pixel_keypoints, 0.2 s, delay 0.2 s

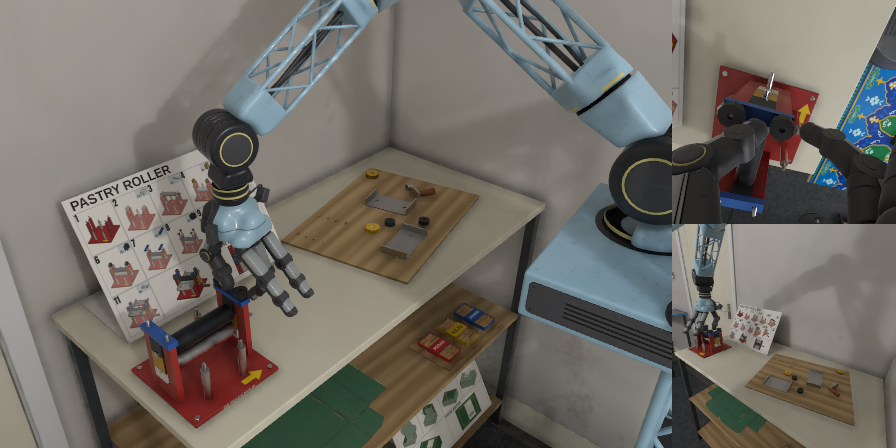R -169 106 1138, 1 85 53, 87 25 -42, 33, tips 0 -30 176, 30 119 162, 0 27 178, -30 125 157. Camera 1707, -1 -85 -52

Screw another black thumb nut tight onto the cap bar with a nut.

R398505502393590491416589512t500505500i500506495m500494500r500499501
